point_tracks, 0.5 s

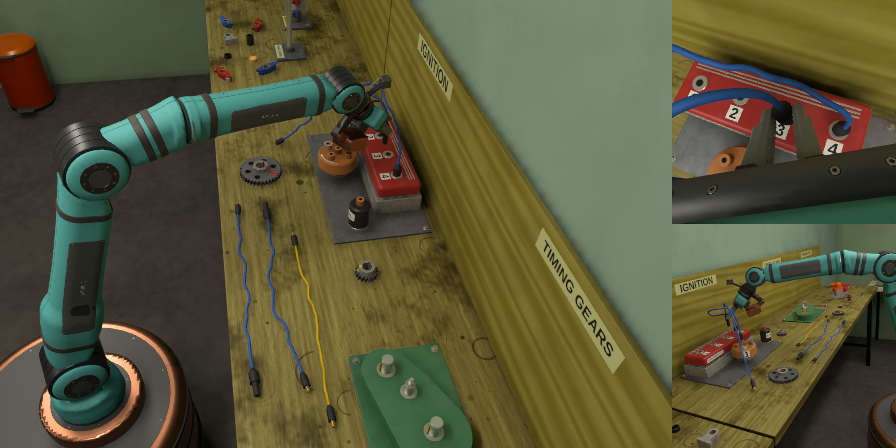R 123 -247 1460, 49 25 83, 66 52 -55, 19. Camera 1884, 3 -71 -71
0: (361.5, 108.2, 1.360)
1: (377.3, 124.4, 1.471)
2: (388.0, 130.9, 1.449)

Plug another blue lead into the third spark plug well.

0: (367.6, 116.0, 1.393)
1: (384.5, 132.0, 1.499)
2: (389.8, 135.5, 1.489)
